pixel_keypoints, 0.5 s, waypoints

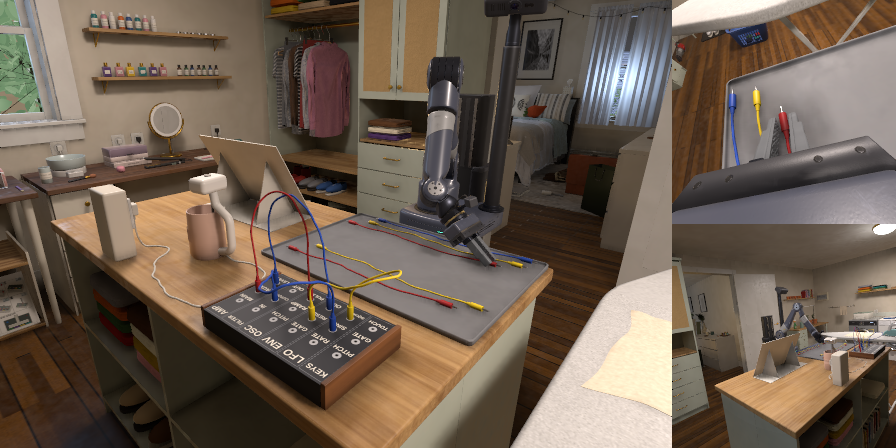R 389 90 1054, 56 79 -26, -68 26 -69, 16. Base. Camera 470, -1 -94 -34

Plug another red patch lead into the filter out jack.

R620489494651543489648546500
